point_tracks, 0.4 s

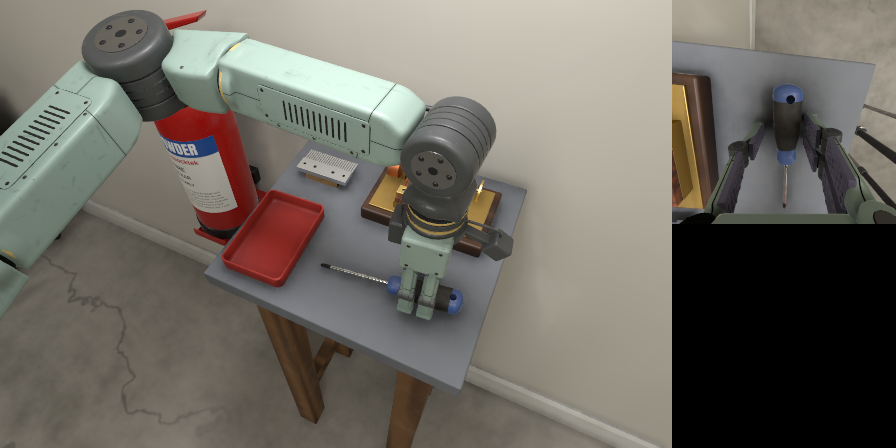R 115 83 595, 5 62 78, -36 74 -57, 50. Base. Camera 547, -5 -62 -78
0: (431.1, 230.4, 0.501)
1: (427.0, 264.3, 0.615)
2: (413.7, 307.3, 0.575)
base: (0.000, 0.000, 0.000)

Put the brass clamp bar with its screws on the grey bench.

0: (439.2, 175.2, 0.464)
1: (426.3, 208.2, 0.593)
2: (427.3, 281.9, 0.523)
